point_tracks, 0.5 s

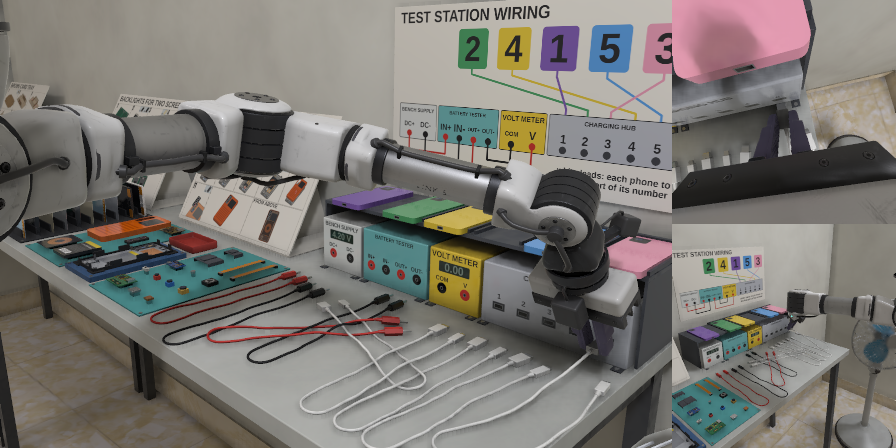R 325 147 800, 38 73 57, 68 19 -70, 15. Camera 407, -1 -96 -27
0: (578.6, 274.3, 0.733)
1: (581.1, 335.6, 0.813)
2: (608.0, 344.4, 0.788)

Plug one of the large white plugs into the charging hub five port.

0: (581.1, 273.9, 0.737)
1: (588.5, 336.6, 0.812)
2: (603.9, 341.6, 0.798)
